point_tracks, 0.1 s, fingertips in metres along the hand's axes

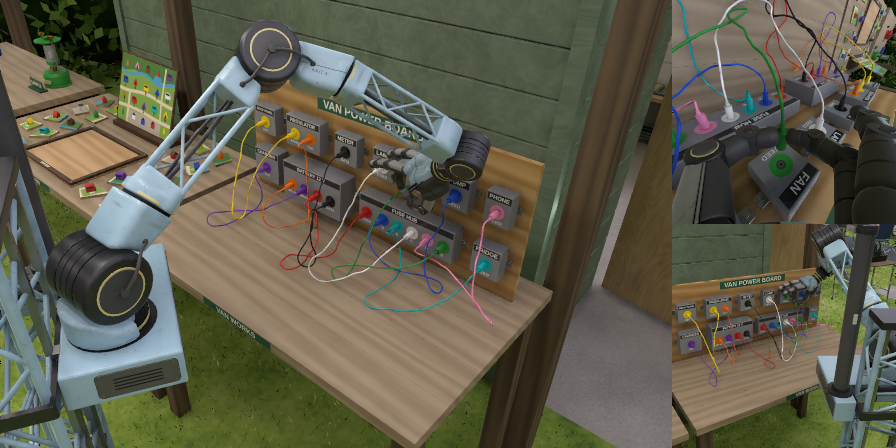R 168 -86 1465, -40 21 89, -50 -86 -2, 6, tips 0 -18 157, 30 95 177, 0 11 160, -30 94 176. Base. Camera 985, 1 -84 -54
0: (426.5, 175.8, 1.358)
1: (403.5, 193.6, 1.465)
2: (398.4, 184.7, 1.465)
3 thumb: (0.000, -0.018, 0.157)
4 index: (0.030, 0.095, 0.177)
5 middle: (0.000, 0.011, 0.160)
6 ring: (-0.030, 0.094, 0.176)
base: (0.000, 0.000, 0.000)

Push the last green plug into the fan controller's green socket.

0: (427.7, 175.0, 1.363)
1: (404.3, 191.4, 1.471)
2: (400.3, 184.7, 1.470)
3 thumb: (0.000, 0.003, 0.143)
4 index: (0.030, 0.094, 0.177)
5 middle: (0.000, -0.021, 0.136)
